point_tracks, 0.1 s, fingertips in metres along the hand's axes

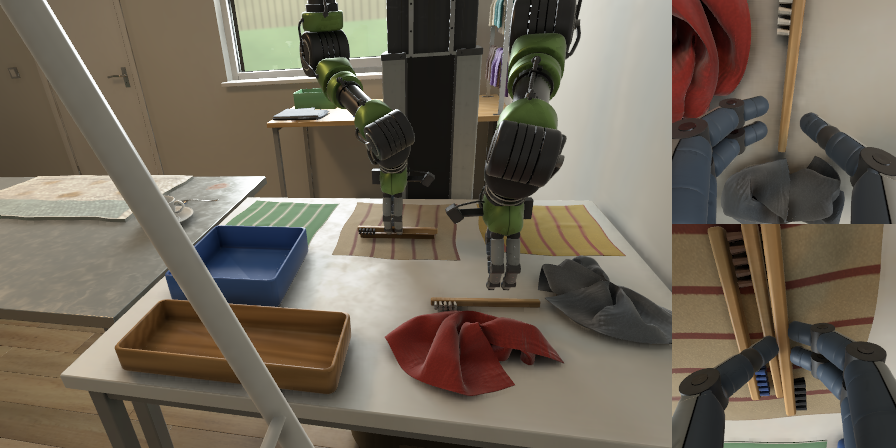R 132 4 951, 8 90 42, -22 43 -88, 6, tips 0 -12 145, 12 11 147, -12 11 147. L 264 82 693, 8 91 42, 13 -42 90, 26, tips 0 22 146, 12 -21 147, -12 -21 147. Base. Camera 451, -7 -90 -42
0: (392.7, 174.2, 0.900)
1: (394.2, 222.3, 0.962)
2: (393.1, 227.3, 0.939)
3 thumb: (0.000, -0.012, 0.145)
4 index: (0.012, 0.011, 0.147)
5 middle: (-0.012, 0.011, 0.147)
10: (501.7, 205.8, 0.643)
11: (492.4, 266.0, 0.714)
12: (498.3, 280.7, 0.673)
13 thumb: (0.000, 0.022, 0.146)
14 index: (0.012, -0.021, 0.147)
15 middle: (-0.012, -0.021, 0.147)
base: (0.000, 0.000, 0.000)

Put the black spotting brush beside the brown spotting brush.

0: (392.0, 175.4, 0.904)
1: (393.4, 223.8, 0.964)
2: (392.6, 227.6, 0.946)
3 thumb: (0.000, -0.003, 0.141)
4 index: (0.012, 0.003, 0.143)
5 middle: (-0.012, 0.003, 0.143)
10: (495.3, 210.4, 0.650)
11: (486.7, 269.5, 0.721)
12: (492.2, 284.4, 0.680)
13 thumb: (0.000, 0.022, 0.145)
